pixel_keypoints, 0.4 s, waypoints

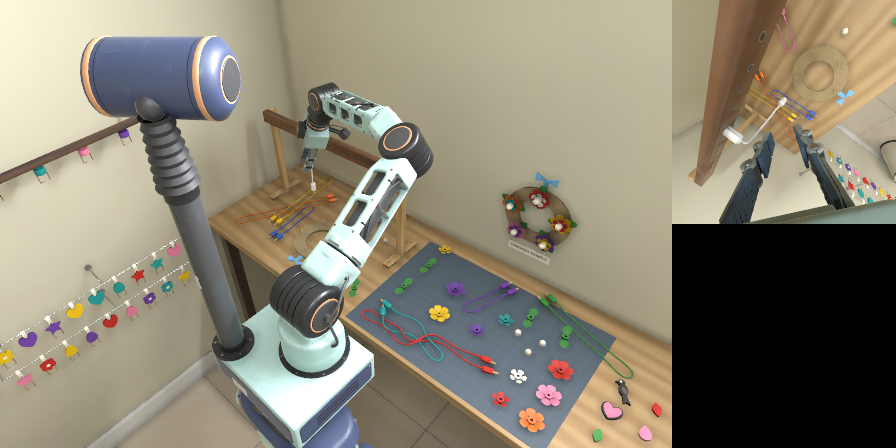R -88 -195 1491, -21 45 86, 9 89 -45, 36. Base. Camera 1123, -7 -76 -65

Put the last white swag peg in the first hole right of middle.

R497409513484414512476435514 B500500500
